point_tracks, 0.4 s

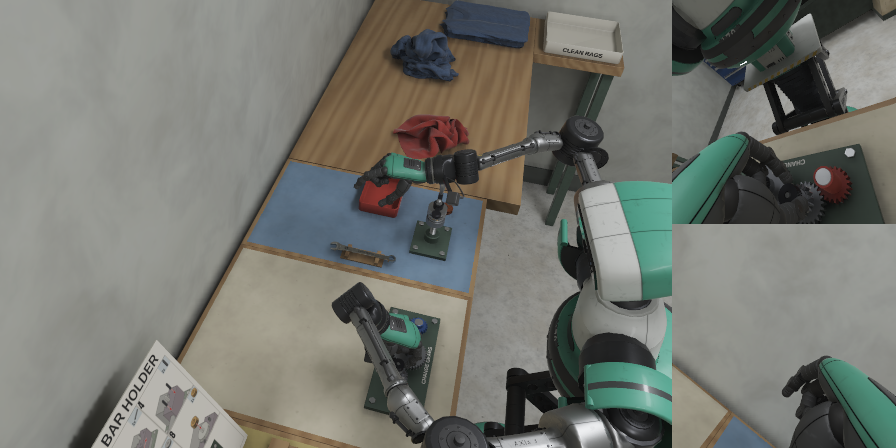R 80 -71 1388, -64 50 58, -76 -52 -39, 39, tips 15 9 124, 16 84 126, 6 43 74, -10 40 66, -22 40 60. L 129 287 1250, -4 72 70, -99 7 -13, 8, tips 25 -32 124, 19 -66 125, 6 -44 64, -10 -41 58, -22 -40 52. Base. Camera 1142, 4 -72 -70
0: (407.1, 162.8, 1.318)
1: (379.5, 199.0, 1.399)
2: (360.4, 185.2, 1.376)
3: (0.015, 0.009, 0.124)
4: (0.016, 0.084, 0.126)
5: (0.006, 0.043, 0.074)
6: (-0.010, 0.040, 0.066)
7: (-0.022, 0.040, 0.060)
10: (404.6, 327.3, 1.167)
11: (391.0, 362.7, 1.248)
12: (404.1, 361.3, 1.252)
13: (0.025, -0.032, 0.124)
14: (0.019, -0.066, 0.125)
15: (0.006, -0.044, 0.064)
16: (-0.010, -0.041, 0.058)
17: (-0.022, -0.040, 0.052)
base: (0.000, 0.000, 0.000)

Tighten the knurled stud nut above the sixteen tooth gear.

0: (407.1, 162.7, 1.319)
1: (379.5, 199.0, 1.400)
2: (360.3, 185.1, 1.376)
5: (0.006, 0.044, 0.073)
7: (-0.021, 0.040, 0.060)
10: (404.5, 327.2, 1.167)
11: (391.9, 366.3, 1.242)
12: (402.5, 357.4, 1.259)
13: (0.022, -0.029, 0.124)
14: (0.020, -0.069, 0.125)
17: (-0.021, -0.041, 0.052)
